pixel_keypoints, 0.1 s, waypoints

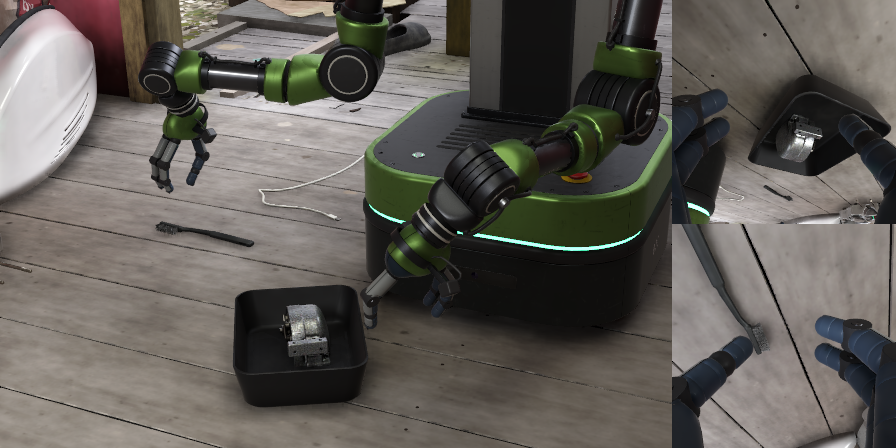R -299 -83 2115, -16 92 36, -65 17 -74, 46, tips 0 -32 145, 12 31 147, -12 30 147. L 94 121 1544, -13 73 67, -89 20 -40, 82, tips 0 50 145, 12 -49 147, -12 -49 147. Camera 939, -3 -91 -42

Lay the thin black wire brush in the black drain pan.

R344339517358419519339434521t500500500i500500500m500500500 L583535498534642498599615499m500500499
